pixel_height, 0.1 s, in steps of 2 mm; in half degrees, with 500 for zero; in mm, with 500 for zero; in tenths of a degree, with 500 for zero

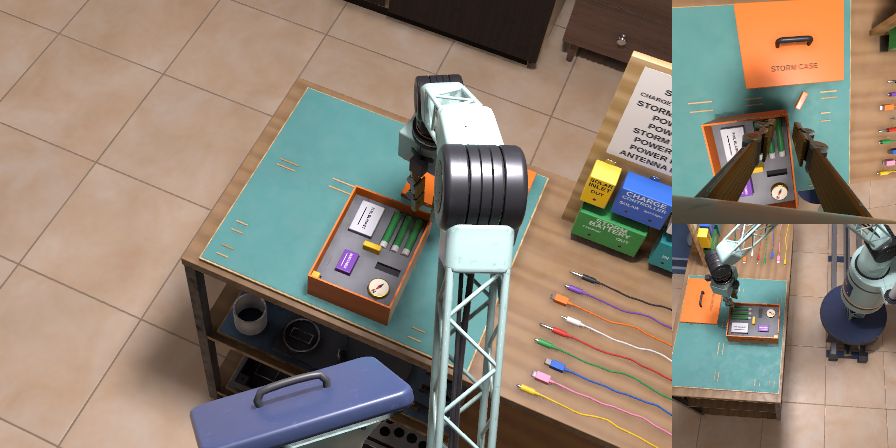R 258 1663 1131, 5 100 -4, 79 -7 -61, 36. Base. Camera 2612, 3 84 54, 100 -4 0

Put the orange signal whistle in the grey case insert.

R444205469503516502500
